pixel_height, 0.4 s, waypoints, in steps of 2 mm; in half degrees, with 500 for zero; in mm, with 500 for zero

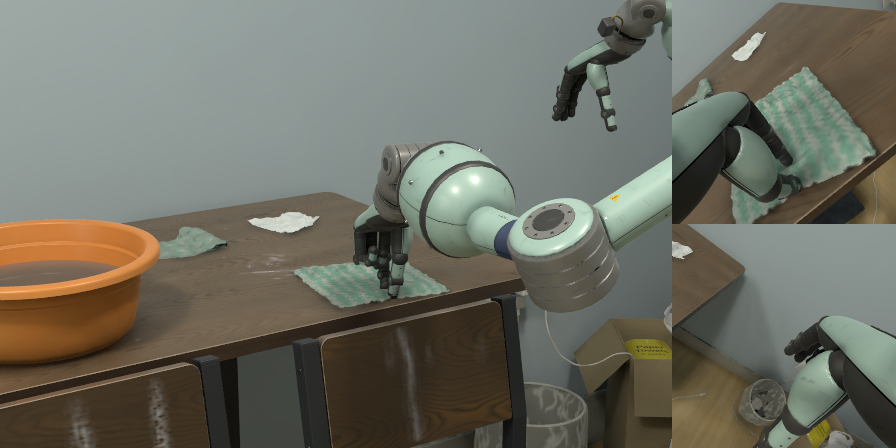R 399 323 1789, 0 100 0, -53 0 85, 96, tips 15 -12 123, 21 106 124, 4 106 125, -13 107 122. L 68 495 1475, 0 100 1, 39 1 -92, 7, tips 15 -28 125, 16 -57 127, 6 -44 74, -10 -40 66. Camera 1261, 0 27 96, 100 1 0

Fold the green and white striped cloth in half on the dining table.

R583118469500500500500 L387289378499500499493t500491499i501510498m500500500r500500500
